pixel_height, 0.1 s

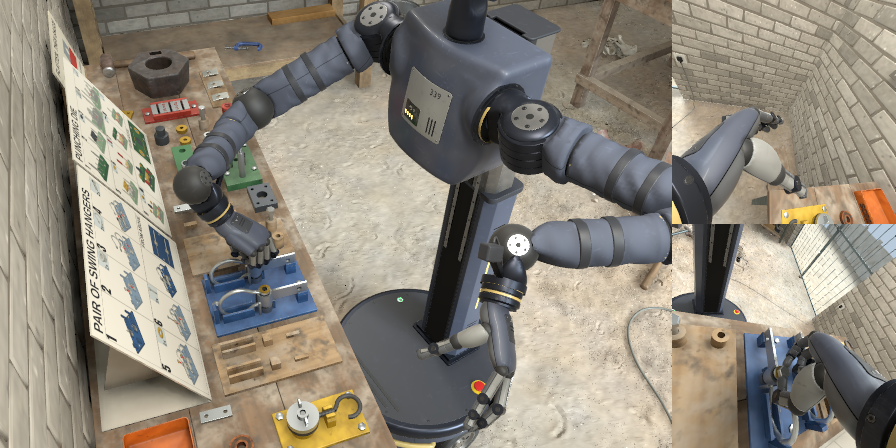R -141 965 895, -1 100 1, 97 1 -24, 7, tips 17 29 106, 18 60 108, 7 44 74, -9 40 66, -21 39 59. L 182 778 488, -73 61 -31, -49 -15 86, 96, tips 15 12 123, 21 -106 124, 4 -106 125, -13 -107 122, -28 -104 102. Base. Camera 1025, 2 69 72, 100 -3 0

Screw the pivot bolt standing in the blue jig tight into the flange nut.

R252260059500551500493t501508497i501495497m500500497r500500497l500500497 L447385247 B500500500
